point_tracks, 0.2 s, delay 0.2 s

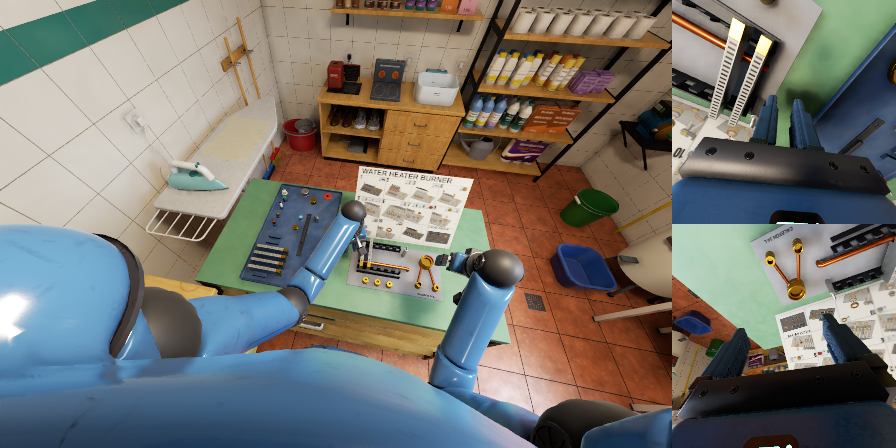R 353 126 656, 15 18 97, -93 -30 20, 94. L 55 91 862, 1 57 82, -99 11 -7, 20. Base. Camera 1718, 0 -57 -82
0: (474.0, 266.4, 0.539)
1: (476.2, 272.8, 0.644)
2: (435.7, 259.5, 0.667)
10: (350.9, 229.8, 0.763)
11: (344.2, 247.3, 0.860)
12: (354.4, 246.1, 0.863)
base: (0.000, 0.000, 0.000)

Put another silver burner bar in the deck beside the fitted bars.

0: (473.8, 266.4, 0.539)
1: (476.2, 272.8, 0.644)
2: (435.6, 259.5, 0.667)
10: (317.2, 228.8, 0.770)
11: (314.9, 248.2, 0.862)
12: (323.6, 243.1, 0.875)
